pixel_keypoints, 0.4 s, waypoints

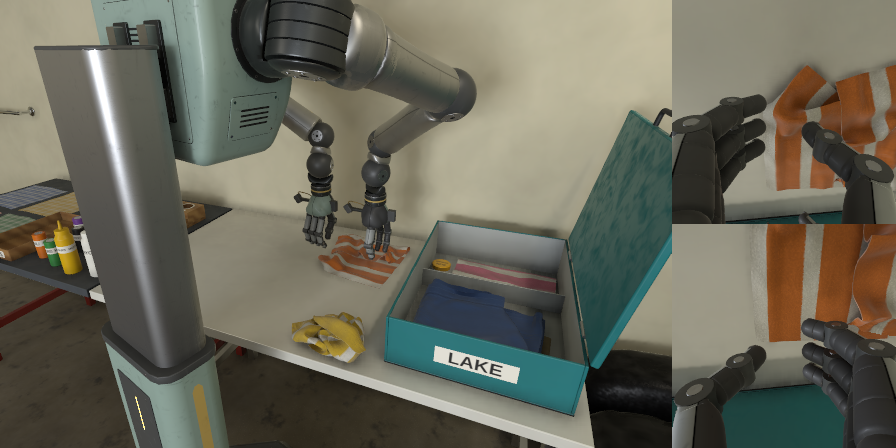R 111 74 1181, 3 90 43, 42 -41 81, 32, tips 0 -25 145, 23 24 147, 0 24 147, -23 24 146. L -40 43 1256, 2 90 43, 57 -36 74, 32, tips 0 25 145, 23 -24 147, 0 -24 147, -23 -24 146. Base. Camera 648, -1 -91 -41

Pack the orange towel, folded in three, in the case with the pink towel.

R535508517530570512537556518t500500500i500500500m500501500r500500501 L488487533496536525479543533t500500500i500500500m500499500r500500500 B500500500
